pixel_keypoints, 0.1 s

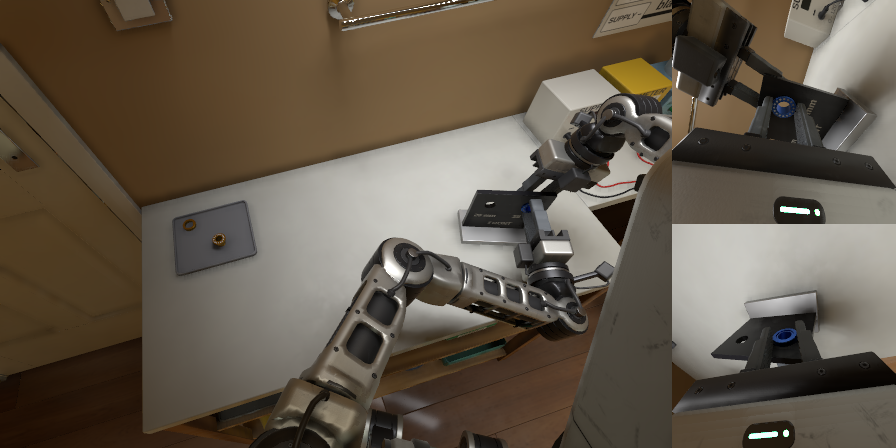R 378 -54 719, -27 51 82, 96 20 19, 32. L 375 -23 706, 7 -84 53, 11 54 84, 32. Base. Camera 690, -4 -54 -84

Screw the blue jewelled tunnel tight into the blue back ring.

R740398500686456504695460496 L707565500690485482697476520 B500500500
